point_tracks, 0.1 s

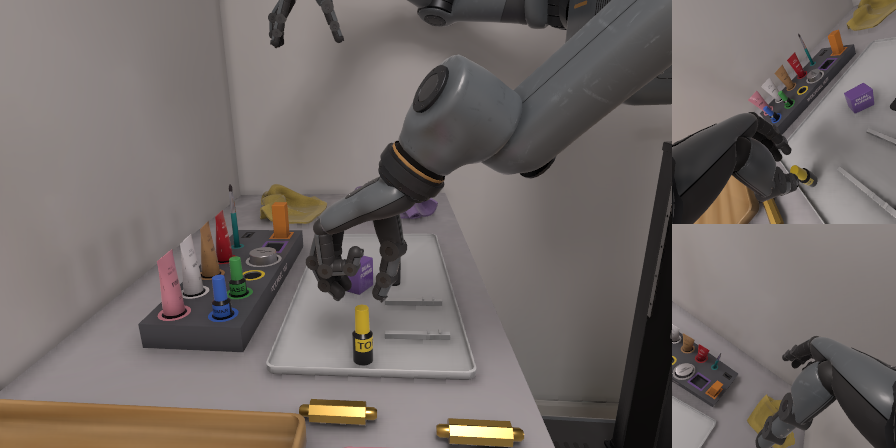R -54 -348 861, 4 95 31, -99 0 14, 96, tips 17 -13 122, 29 106 123, 6 107 125, -18 107 121. L 27 68 519, 4 95 32, 92 9 -38, 29, tips 17 -24 124, 26 -69 124, 6 -70 125, -13 -40 66. Camera 1108, -4 -95 -31
0: (301.9, -36.2, 0.824)
1: (336.9, 34.4, 0.853)
2: (275.8, 37.8, 0.869)
3: (0.017, -0.013, 0.122)
4: (0.029, 0.106, 0.123)
5: (0.006, 0.107, 0.125)
6: (-0.018, 0.107, 0.121)
10: (356.5, 179.3, 0.481)
11: (380.1, 286.7, 0.510)
12: (339.4, 280.9, 0.528)
13: (0.017, -0.024, 0.124)
14: (0.026, -0.069, 0.124)
15: (0.006, -0.070, 0.125)
16: (-0.013, -0.040, 0.066)

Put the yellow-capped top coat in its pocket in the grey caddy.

0: (301.9, -36.2, 0.824)
1: (336.8, 34.4, 0.853)
2: (275.7, 37.8, 0.869)
10: (356.3, 183.4, 0.481)
11: (380.1, 290.6, 0.510)
12: (339.1, 284.6, 0.528)
13: (0.017, -0.025, 0.124)
14: (0.025, -0.069, 0.124)
